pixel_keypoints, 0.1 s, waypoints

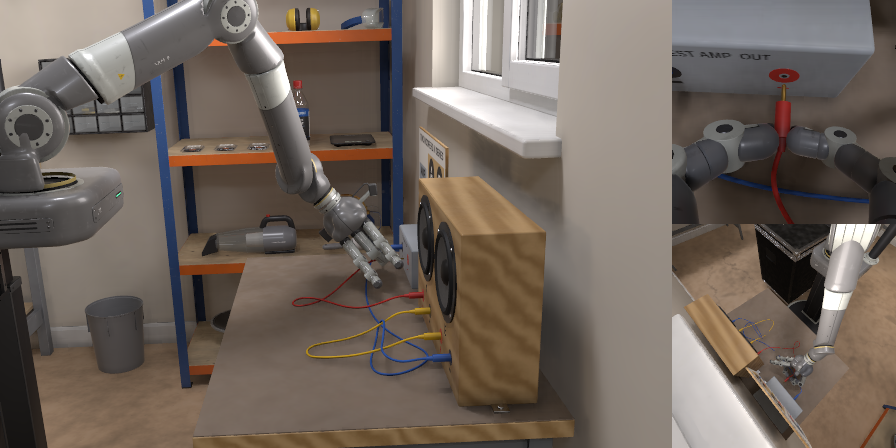R 113 79 1528, 70 69 21, 3 26 -96, 5, tips 0 -16 157, 30 126 156, 0 12 160, -30 125 156. Camera 537, -3 -96 -26

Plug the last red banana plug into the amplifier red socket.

R513497500549549499550553503t500513492i500502498m500479485r500502498
